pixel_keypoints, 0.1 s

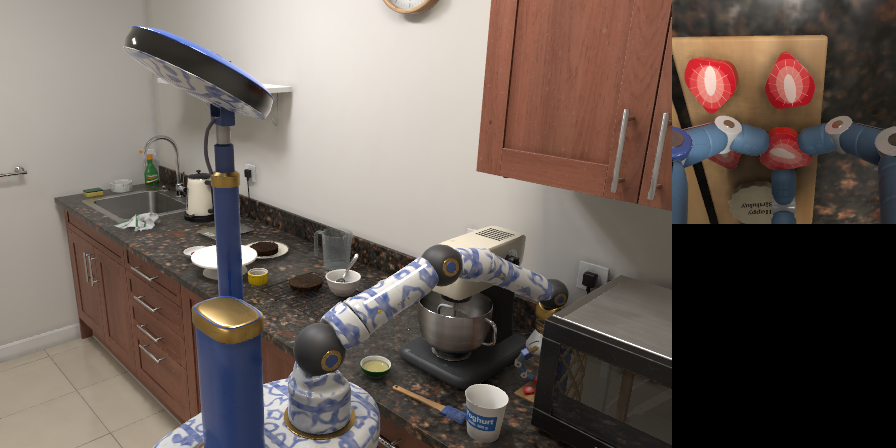R 533 413 1514, -2 95 30, -19 -30 93, 24, tips 0 -20 133, 17 10 133, -17 10 133. Base. Camera 871, 1 -95 -31

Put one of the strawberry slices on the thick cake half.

R704663488701730493696720484t500501499i497499499m502499499 B500500500
